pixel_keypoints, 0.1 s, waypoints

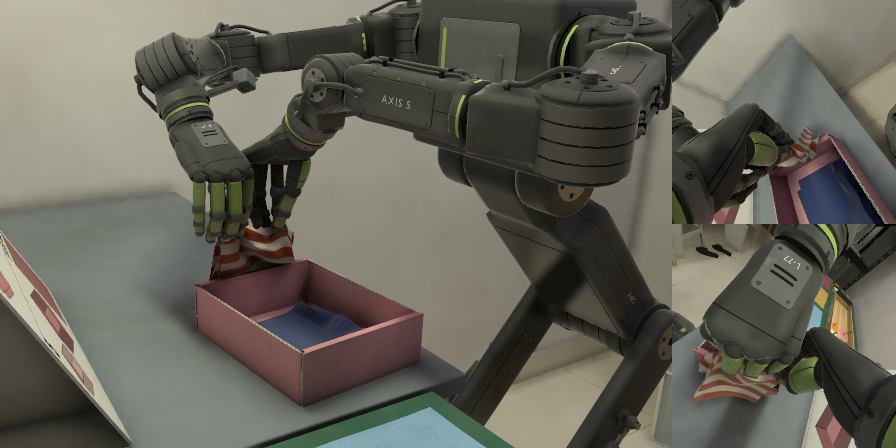R -132 8 953, 1 95 31, 63 24 -74, 0, tips 16 38 124, 25 49 125, 5 49 126, -12 47 122, -28 49 109. L -80 -6 1010, -14 96 26, 62 29 -73, 0, tips 13 -39 125, 22 -50 125, 5 -50 127, -12 -47 122, -27 -49 109. Base. Camera 438, 3 -95 -31

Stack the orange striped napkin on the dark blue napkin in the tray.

R390373493391513494400519493t502527488i494486493m501492496r500500500l500500500 L452365494445502494437496494t503483494i498508497m500507496r500500500l500499500 B499500500
